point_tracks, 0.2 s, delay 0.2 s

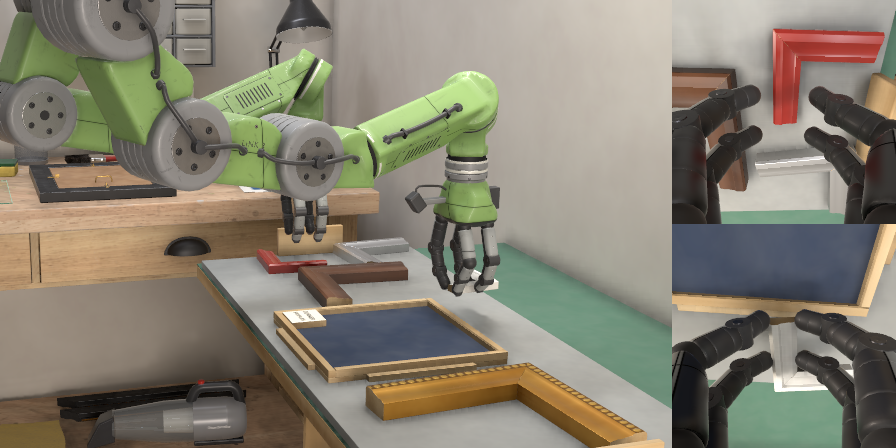R 179 82 1551, -1 97 24, -42 -22 88, 18, tips 18 -18 146, 18 16 145, -18 17 146, -18 -17 146. L -54 10 1816, -2 97 23, -27 -22 94, 36, tips 18 26 147, 18 -26 147, -18 -26 147, -18 26 147. Base. Camera 1369, 2 -97 -23
0: (464.2, 198.3, 1.523)
1: (468.0, 284.2, 1.535)
2: (454.3, 277.2, 1.568)
3: (0.018, -0.018, 0.146)
4: (0.018, 0.016, 0.145)
5: (-0.018, 0.017, 0.146)
6: (-0.018, -0.017, 0.146)
10: (303.4, 157.8, 1.788)
11: (298.5, 225.1, 1.842)
12: (306.5, 232.8, 1.790)
13: (0.018, 0.026, 0.147)
14: (0.018, -0.026, 0.147)
15: (-0.018, -0.026, 0.147)
16: (-0.018, 0.026, 0.147)
base: (0.000, 0.000, 0.000)

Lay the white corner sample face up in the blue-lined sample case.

0: (393.4, 201.8, 1.481)
1: (393.6, 288.8, 1.498)
2: (387.0, 284.4, 1.518)
3: (0.018, -0.011, 0.143)
4: (0.018, 0.006, 0.142)
5: (-0.018, 0.006, 0.142)
6: (-0.018, -0.006, 0.142)
10: (302.9, 157.7, 1.788)
11: (298.1, 225.0, 1.842)
12: (306.2, 232.7, 1.790)
